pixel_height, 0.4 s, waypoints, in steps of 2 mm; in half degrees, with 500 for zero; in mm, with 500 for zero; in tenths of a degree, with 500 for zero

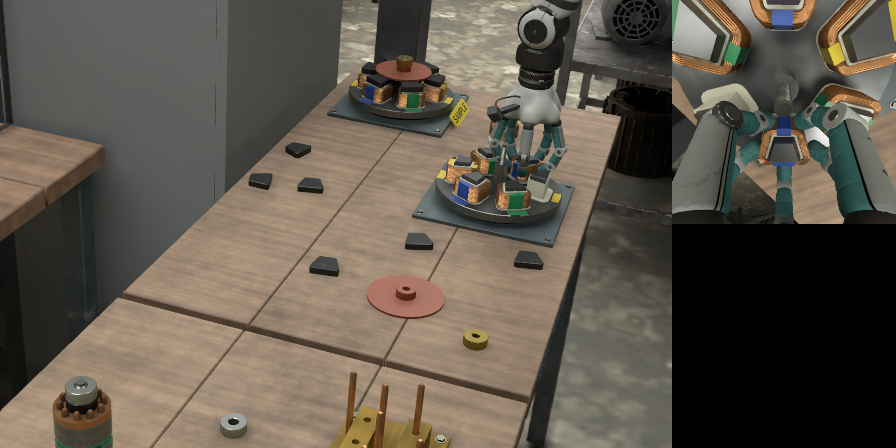R 382 784 1723, 2 100 2, 24 -2 97, 49, tips 0 -29 145, 28 -9 145, 20 27 145, -20 28 146, -32 -11 145. Base. Camera 1707, 3 47 88, 100 -6 0

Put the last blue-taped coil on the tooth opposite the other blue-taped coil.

R523164459500500500485t500502499i495500498m496496498r504494497l504503498
